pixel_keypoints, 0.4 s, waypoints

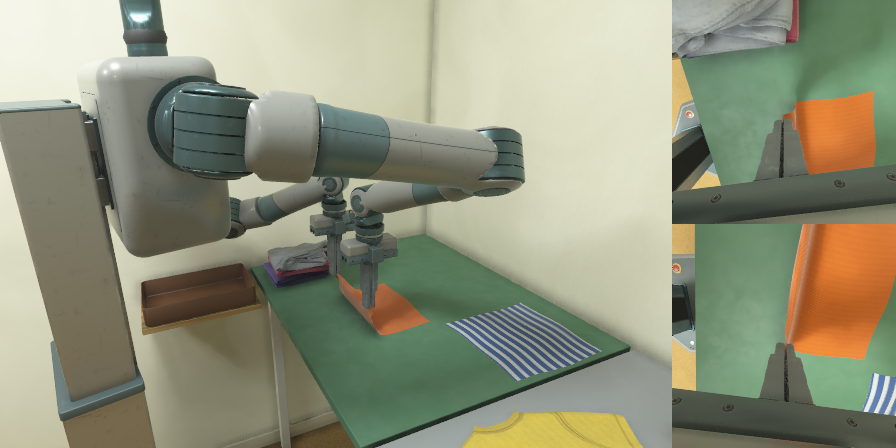R 80 191 1105, 1 95 32, 92 -14 38, 2. L -3 131 1286, 1 95 32, 92 -13 37, 1. Base. Camera 1414, -3 -94 -33

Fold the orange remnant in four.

R557536518550603516555602514 L519498516519557512515558515 B500500500
